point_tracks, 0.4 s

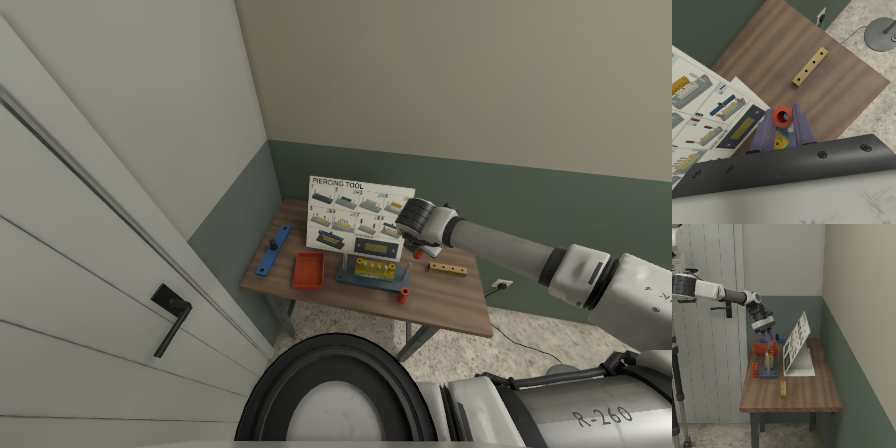R 240 58 636, 38 30 87, 67 56 -49, 23. Base. Head 0 49. Camera 708, 0 -66 -75
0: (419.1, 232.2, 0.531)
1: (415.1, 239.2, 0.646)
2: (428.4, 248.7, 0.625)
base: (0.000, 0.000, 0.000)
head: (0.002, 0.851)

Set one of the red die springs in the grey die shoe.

0: (411.7, 239.1, 0.524)
1: (412.4, 247.3, 0.634)
2: (418.7, 252.0, 0.624)
